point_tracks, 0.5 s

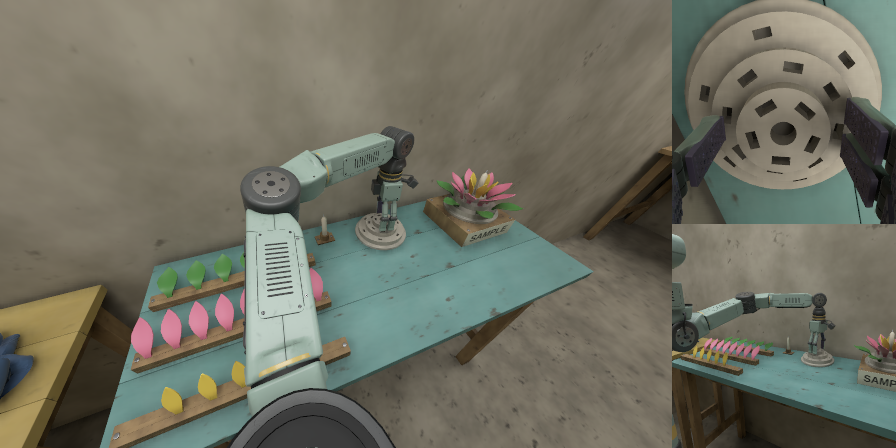R 153 -21 732, 0 76 65, 10 65 -76, 80. Base. Camera 1349, 0 -76 -65
0: (387.4, 184.5, 0.654)
1: (378.2, 207.4, 0.769)
2: (386.2, 226.6, 0.694)
base: (0.000, 0.000, 0.000)

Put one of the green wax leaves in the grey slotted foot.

0: (387.1, 186.0, 0.657)
1: (379.0, 211.0, 0.762)
2: (384.6, 224.8, 0.708)
